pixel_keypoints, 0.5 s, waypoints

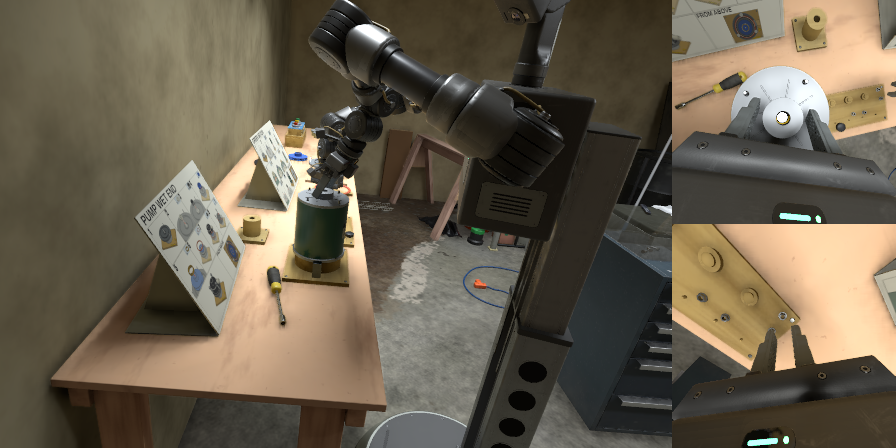R -42 -76 1516, -11 92 39, -86 -28 42, 22. L -36 -93 1115, -51 71 48, 39 -31 87, 65. Base. Camera 575, 10 -92 -39

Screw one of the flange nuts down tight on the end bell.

R490426499492474499482470499 L509387493493435494480446494 B500500500
